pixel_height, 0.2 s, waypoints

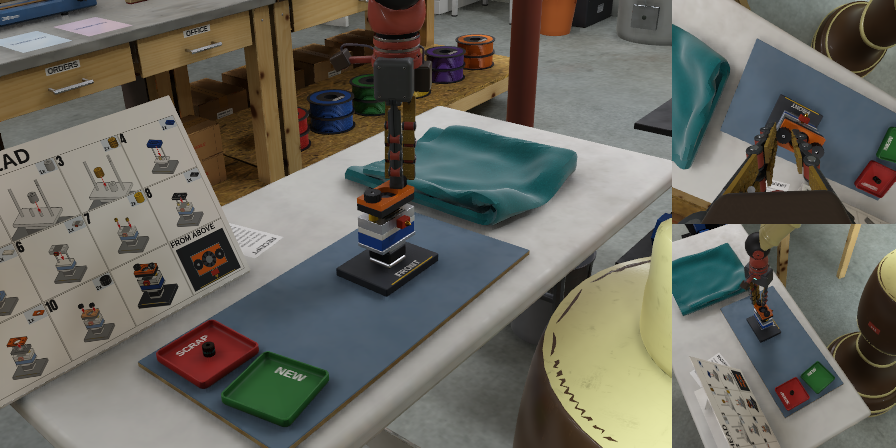R 66 467 1032, -1 100 0, -22 0 -98, 23. Camera 631, -3 47 88, 100 6 0

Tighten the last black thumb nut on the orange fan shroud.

R397170164500502500522
